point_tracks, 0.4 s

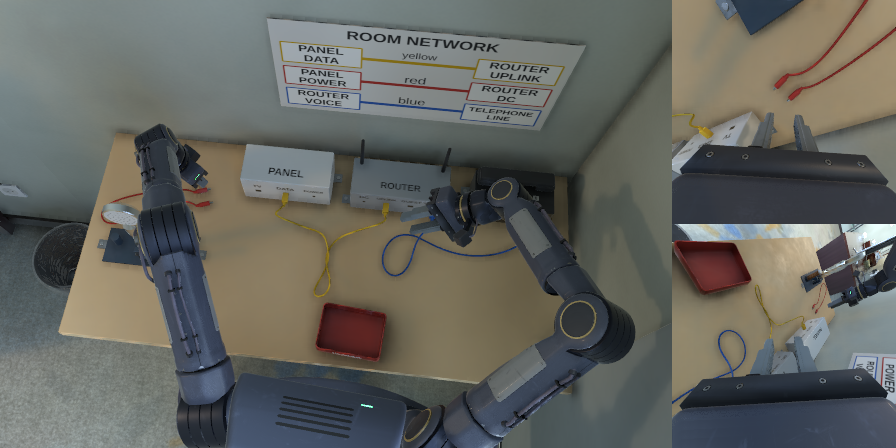R 159 -2 1333, -77 19 61, -56 -67 -49, 29. L -335 -110 1530, 17 25 95, -78 -56 28, 29. Base. Camera 1471, -1 -39 -92
0: (461.0, 210.4, 1.259)
1: (416.1, 229.6, 1.345)
2: (404.5, 214.1, 1.321)
10: (175.7, 160.3, 1.415)
11: (188.8, 171.9, 1.537)
12: (203.3, 182.7, 1.523)
base: (0.000, 0.000, 0.000)

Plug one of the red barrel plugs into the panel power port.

0: (461.0, 210.4, 1.260)
1: (416.1, 229.6, 1.345)
2: (404.5, 214.1, 1.321)
10: (171.7, 157.8, 1.427)
11: (187.6, 169.6, 1.548)
12: (197.2, 184.4, 1.531)
